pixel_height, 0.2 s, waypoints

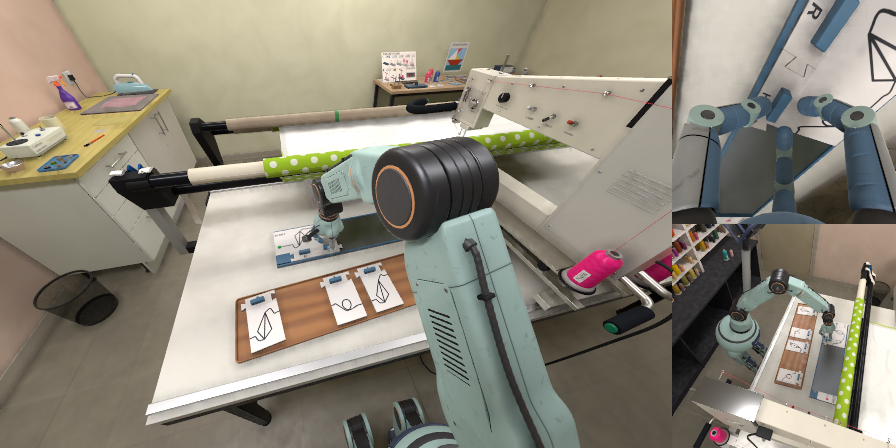R -28 585 514, -5 99 15, -27 -16 95, 29, tips 0 -22 146, 19 12 146, -20 12 146. Base. Head -14 44. Camera 630, 0 70 72, 100 0 0

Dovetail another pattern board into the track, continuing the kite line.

R325239064500491499505t500497500i502501501m498501501 B500500500
